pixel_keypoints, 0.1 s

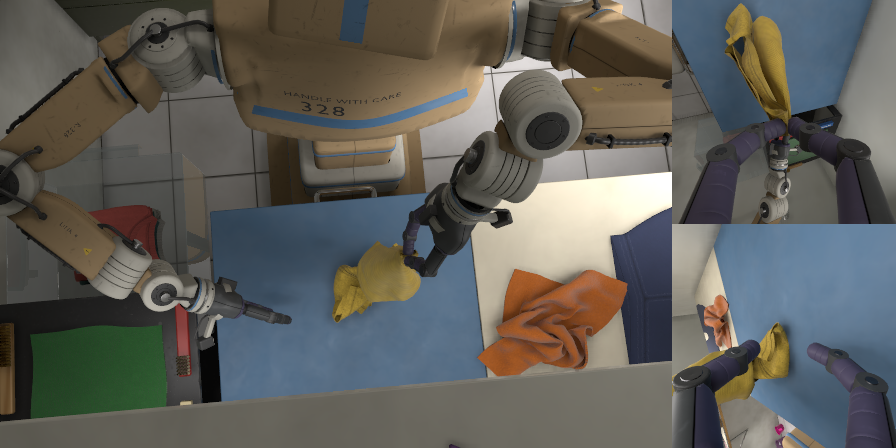R -114 171 1039, 73 31 61, -61 -10 78, 43, tips 0 -30 146, 0 30 146. L 108 43 811, -32 45 83, 12 89 -43, 0, tips 0 10 145, 0 -6 144. Base. Camera 1972, 0 -12 -99

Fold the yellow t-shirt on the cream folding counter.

R384613500448641498429629502t500500500i500500500 L613486497574551498571533498t500488494i500516492 B500500500
